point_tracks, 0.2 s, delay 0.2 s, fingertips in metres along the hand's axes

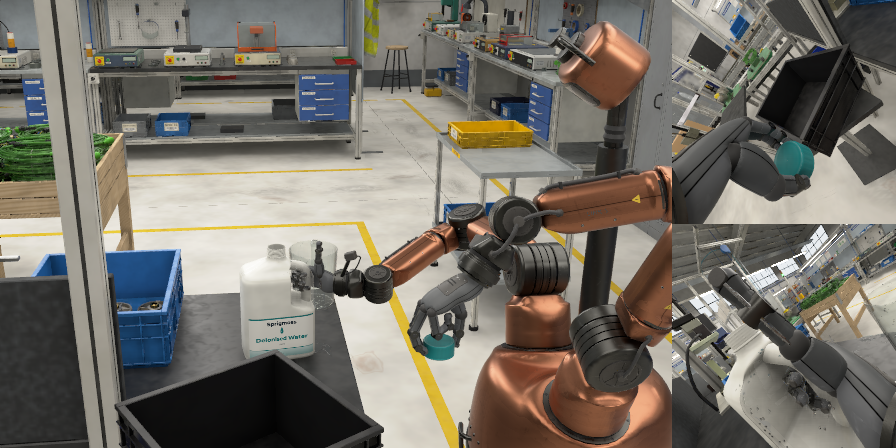R -117 132 1775, -88 18 -43, -47 -30 83, 8, tips 103 3 28, 23 25 57, 3 22 64, -13 26 51. L 153 178 1133, 1 94 33, 96 -10 27, 40, tips 13 -12 104, 20 -64 105, 5 -65 105, -8 -36 47. Camera 897, 0 -94 -33
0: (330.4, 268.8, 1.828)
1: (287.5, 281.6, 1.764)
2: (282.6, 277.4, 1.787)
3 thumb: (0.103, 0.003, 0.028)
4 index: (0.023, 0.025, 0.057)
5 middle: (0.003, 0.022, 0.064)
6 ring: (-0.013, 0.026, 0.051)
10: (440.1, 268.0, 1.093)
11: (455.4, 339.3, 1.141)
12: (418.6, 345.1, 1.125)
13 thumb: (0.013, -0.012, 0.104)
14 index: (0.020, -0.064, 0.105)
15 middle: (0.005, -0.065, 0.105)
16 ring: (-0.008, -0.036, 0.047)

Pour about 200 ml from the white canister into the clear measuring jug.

0: (330.8, 276.9, 1.835)
1: (287.9, 289.8, 1.773)
2: (283.1, 285.7, 1.796)
4 index: (0.024, 0.025, 0.057)
6 ring: (-0.015, 0.028, 0.046)
10: (439.9, 267.6, 1.094)
11: (450.7, 339.6, 1.140)
12: (423.2, 343.9, 1.128)
13 thumb: (0.015, -0.046, 0.094)
14 index: (0.018, -0.047, 0.101)
15 middle: (0.004, -0.048, 0.100)
